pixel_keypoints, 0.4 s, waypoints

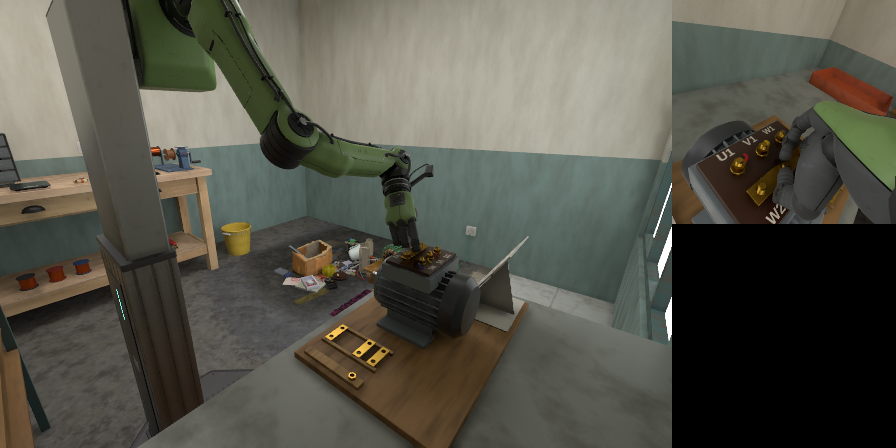R 175 61 686, 26 95 15, -29 22 -93, 2, tips 15 34 106, 22 58 109, 7 44 67, -10 42 60. Base. Camera 469, -1 -95 -32

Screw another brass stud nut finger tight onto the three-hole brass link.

R569459473571535497579541483t501493501i498508499m500500505r500499505 B500500500
